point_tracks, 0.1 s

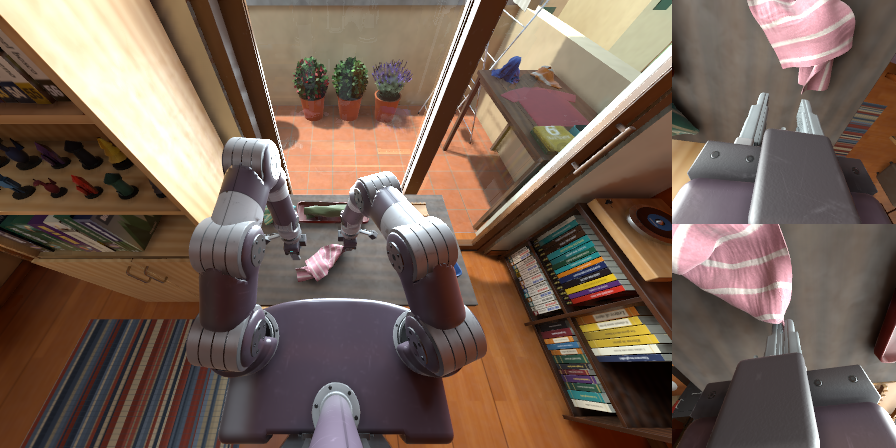R 54 99 952, 0 54 84, 0 -84 54, 3. L -151 108 866, 0 53 85, 0 85 -53, 39. Base. Head 0 57. Camera 893, 0 -54 -84
0: (349.1, 231.9, 0.851)
1: (347.7, 248.6, 0.945)
2: (347.6, 243.9, 0.958)
10: (290.8, 235.9, 0.764)
11: (295.2, 258.0, 0.850)
12: (296.6, 244.1, 0.881)
base: (0.000, 0.000, 0.000)
head: (0.000, 1.001)

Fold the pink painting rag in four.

0: (352.9, 229.3, 0.858)
1: (351.3, 246.3, 0.952)
2: (351.1, 241.4, 0.965)
10: (294.5, 233.3, 0.769)
11: (298.5, 255.5, 0.855)
12: (299.8, 241.8, 0.886)
head: (-0.002, 1.001)
